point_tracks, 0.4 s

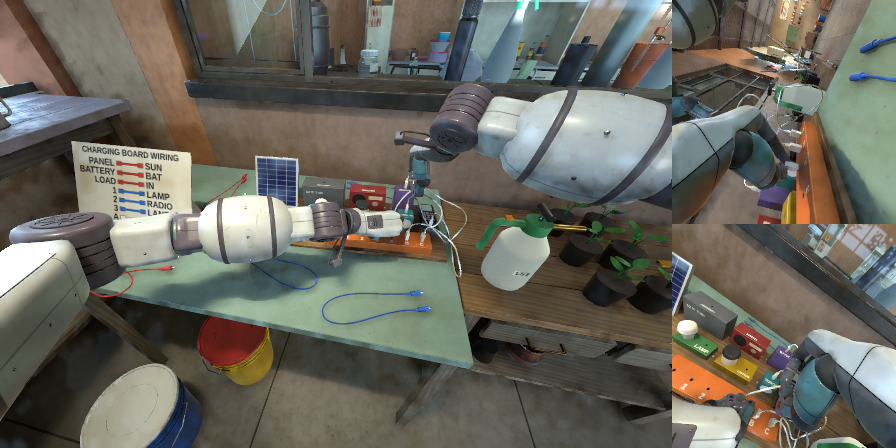R 209 -88 653, 0 75 66, 14 -65 75, 0, tips 24 46 133, 29 63 135, 9 56 79. L 166 16 731, 39 9 92, -91 18 37, 0, tips 13 -51 151, 24 -70 156, 9 -56 78. Base. Camera 576, 0 -75 -66
0: (424.2, 146.9, 0.574)
1: (413.8, 192.1, 0.645)
2: (413.0, 187.9, 0.660)
3: (0.024, 0.046, 0.133)
4: (0.029, 0.063, 0.135)
5: (0.009, 0.056, 0.079)
10: (382.1, 225.3, 0.621)
11: (387.1, 229.1, 0.735)
12: (393.8, 227.9, 0.728)
13: (0.013, -0.051, 0.151)
14: (0.024, -0.070, 0.156)
15: (0.009, -0.056, 0.078)
base: (0.000, 0.000, 0.000)

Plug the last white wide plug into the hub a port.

0: (424.3, 147.2, 0.576)
1: (413.9, 192.2, 0.647)
2: (413.1, 188.1, 0.662)
3: (0.025, 0.050, 0.131)
4: (0.029, 0.061, 0.133)
10: (387.3, 228.1, 0.626)
11: (388.3, 231.3, 0.743)
12: (395.0, 230.7, 0.736)
13: (0.023, -0.060, 0.149)
14: (0.027, -0.054, 0.150)
